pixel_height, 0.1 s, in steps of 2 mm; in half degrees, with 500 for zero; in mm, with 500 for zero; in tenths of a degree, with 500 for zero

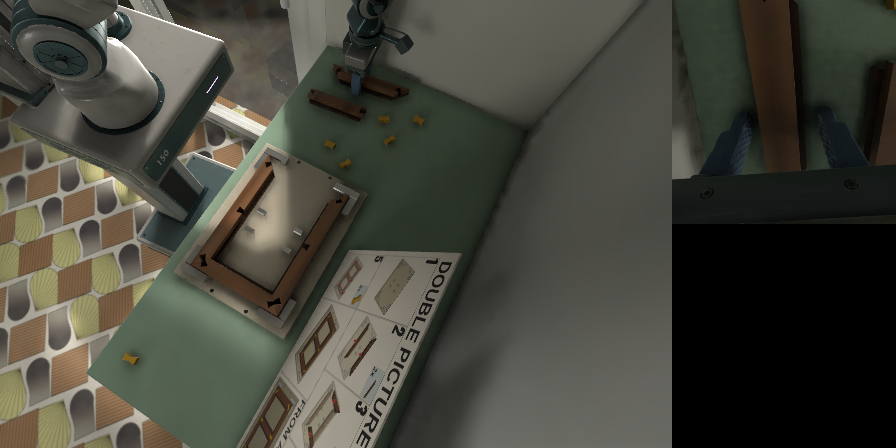R 57 665 601, 0 100 0, -40 0 -92, 54. Base. Camera 1522, -1 94 33, 100 1 0

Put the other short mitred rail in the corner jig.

R360080428500500500460 B500500500
